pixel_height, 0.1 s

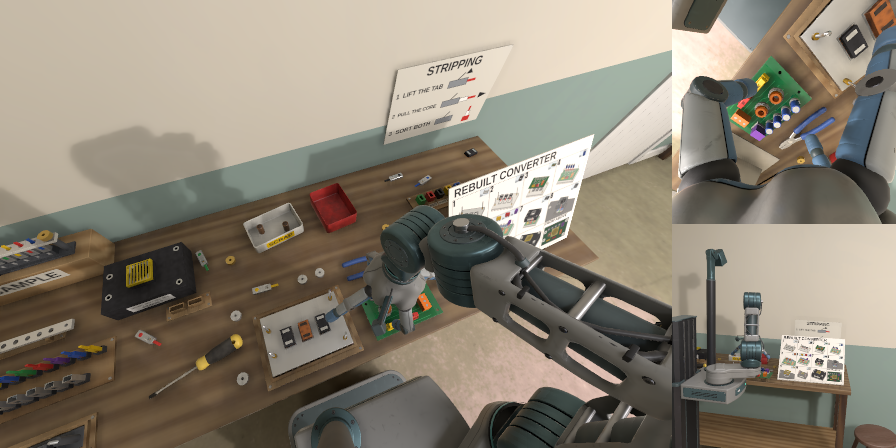R 104 575 174, -1 100 0, -36 0 93, 99, tips 0 -58 157, 123 0 139, 0 60 157, -124 0 138. Base. Head 70 58. Camera 696, 0 85 53, 100 0 0

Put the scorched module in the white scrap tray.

R358303128500500500480t500512500i500500500m500488500r500500500 B500500500 E500500
